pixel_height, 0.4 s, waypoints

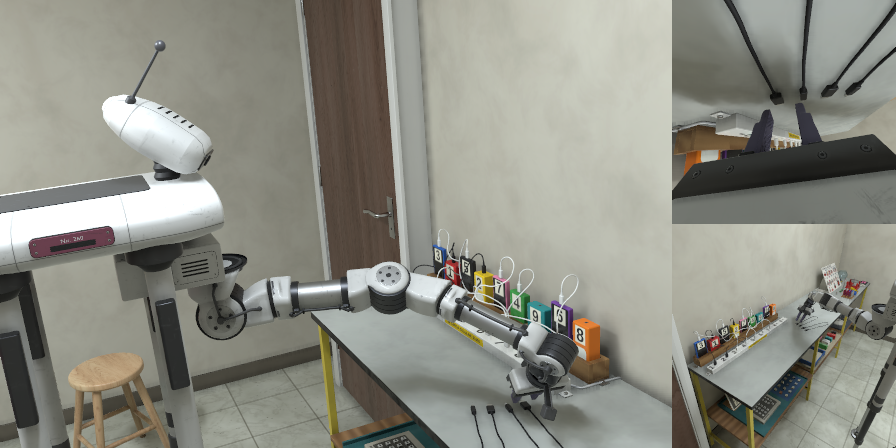R 341 784 1353, -12 74 66, -98 0 -18, 32. Base. Camera 822, -2 26 97, 100 10 0

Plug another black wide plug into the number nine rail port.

R525395032500499500500 B500500500
